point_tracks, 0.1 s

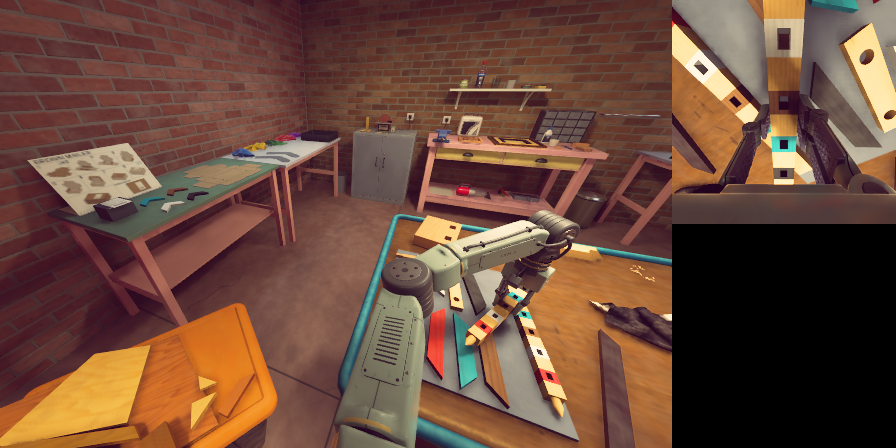R 483 223 628, 1 86 51, -54 -42 73, 31. Base. Head 7 31. Camera 586, 0 -86 -52
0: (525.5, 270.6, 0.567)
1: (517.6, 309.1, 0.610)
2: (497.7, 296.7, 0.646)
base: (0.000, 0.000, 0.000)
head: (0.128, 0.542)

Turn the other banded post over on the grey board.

0: (525.5, 270.4, 0.569)
1: (511.3, 304.5, 0.624)
2: (503.0, 300.2, 0.637)
